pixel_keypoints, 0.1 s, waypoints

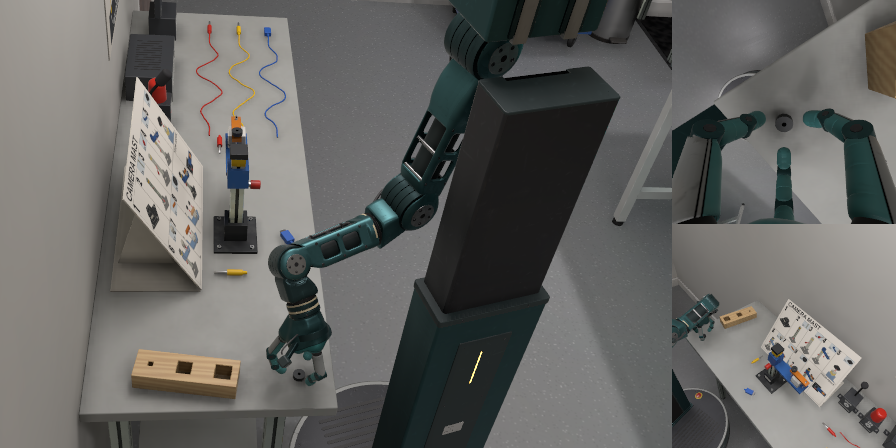R -71 282 1641, -12 73 67, -59 -60 55, 52, tips 0 -34 152, 30 17 152, -30 18 152. Base. Camera 1360, 12 -73 -68

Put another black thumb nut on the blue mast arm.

R468662506472737507453702505t500504500i497498500m503498500 B501500500
